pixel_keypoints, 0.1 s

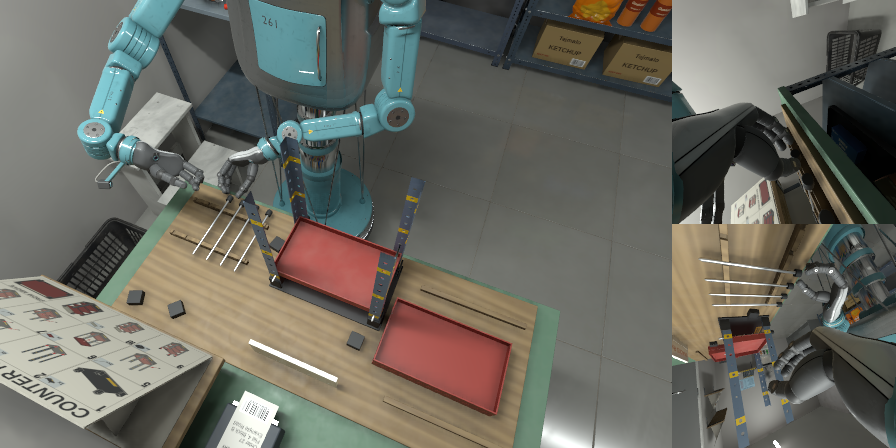R -321 -88 887, 73 50 -47, 60 -14 79, 16, tips 15 31 124, 24 62 125, 7 62 125. L -281 -90 1107, -34 94 -1, 92 33 -20, 23, tips 15 -28 125, 23 -66 126, 7 -66 125. Base. Camera 1785, -1 -51 -86

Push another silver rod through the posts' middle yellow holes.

R325403500345439497361438503t500500500i500499500m500500500 L410395500404461499387452501t500501501 B500500500
